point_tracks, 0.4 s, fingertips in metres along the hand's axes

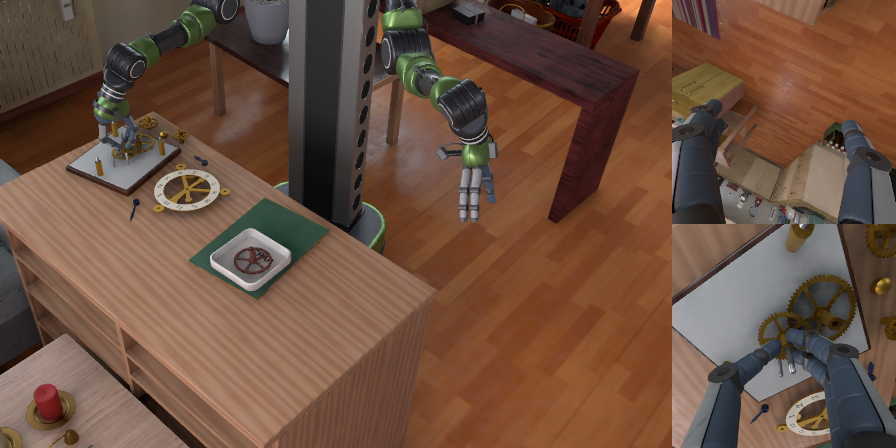R -571 -214 2017, 4 71 70, 80 -44 41, 3, tips 0 -11 145, 12 11 147, -12 9 146. L 303 -39 1585, 11 96 25, 47 -28 84, 126, tips 0 75 145, 12 -74 147, -12 -74 147. Base. Camera 2073, 4 -74 -67
0: (109.9, 105.8, 1.933)
1: (116.9, 144.5, 2.012)
2: (125.0, 141.0, 2.021)
3 thumb: (0.000, -0.011, 0.145)
4 index: (0.012, 0.011, 0.147)
5 middle: (-0.012, 0.009, 0.146)
10: (475.7, 148.0, 1.554)
11: (489.9, 195.9, 1.646)
12: (468.0, 213.7, 1.524)
13 thumb: (0.000, 0.075, 0.145)
14 index: (0.012, -0.074, 0.147)
15 middle: (-0.012, -0.074, 0.147)
base: (0.000, 0.000, 0.000)

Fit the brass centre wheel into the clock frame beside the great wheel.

0: (110.0, 105.8, 1.933)
1: (115.3, 145.3, 2.011)
2: (126.6, 140.3, 2.024)
3 thumb: (0.000, -0.015, 0.145)
4 index: (0.012, 0.016, 0.147)
5 middle: (-0.012, 0.014, 0.146)
10: (475.8, 148.0, 1.554)
11: (490.0, 195.9, 1.646)
12: (468.1, 213.7, 1.524)
